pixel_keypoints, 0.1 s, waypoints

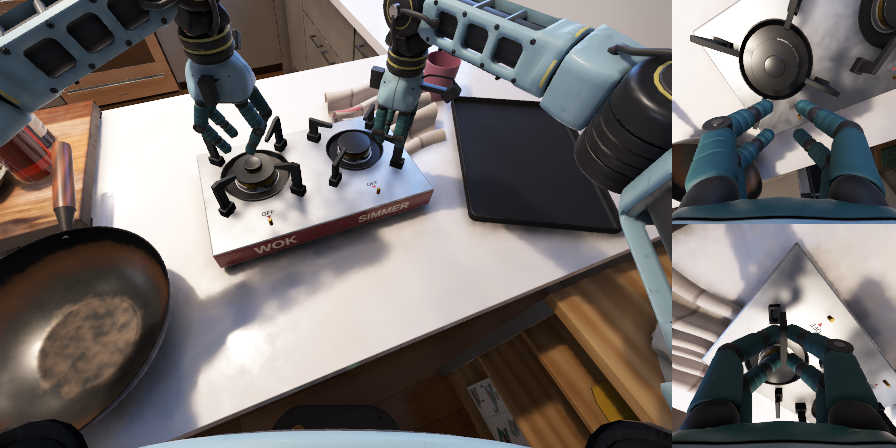R 107 -166 587, 0 57 82, -42 75 -52, 1, tips 18 -9 130, 19 8 130, -19 8 130, -19 -9 130. L -152 -137 491, 1 56 83, 100 7 -6, 22, tips 19 20 131, 19 -19 131, -19 -19 131, -19 19 132. Base. Head 0 55. Camera 523, 0 -57 -82

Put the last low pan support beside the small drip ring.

R568278510557364506555371511t499526485i500459462m500458460r500541464 L378259500418371500389370500t500501500i500500500m500500500r500500500 B500500499 E502499
